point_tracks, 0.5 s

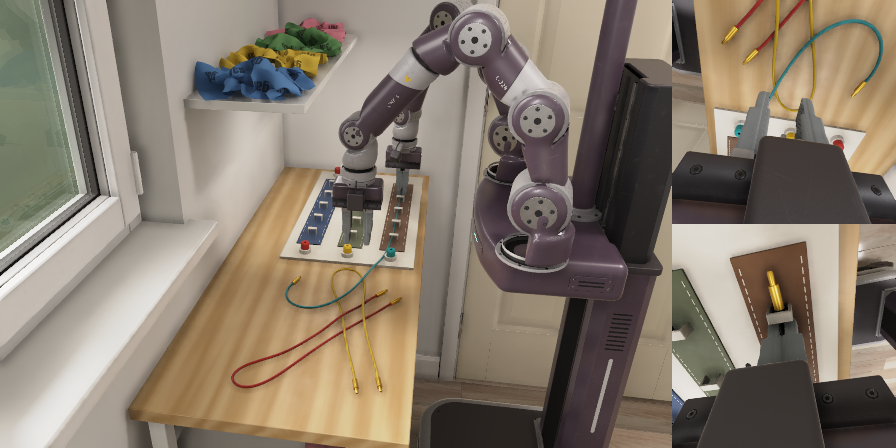R 185 -96 1700, 0 89 46, 99 8 -15, 4. L 43 26 1229, 0 89 45, -99 -7 14, 30. Base. Camera 713, 0 -89 -46
0: (403.1, 148.4, 1.645)
1: (396.6, 188.4, 1.702)
2: (405.1, 189.0, 1.698)
10: (357.4, 181.0, 1.175)
11: (344.3, 234.7, 1.233)
12: (368.5, 236.5, 1.226)
base: (0.000, 0.000, 0.000)

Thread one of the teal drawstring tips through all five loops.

0: (402.3, 151.8, 1.622)
1: (392.9, 192.1, 1.680)
2: (407.0, 193.1, 1.675)
10: (357.2, 181.1, 1.175)
11: (344.1, 234.9, 1.232)
12: (368.4, 236.7, 1.225)
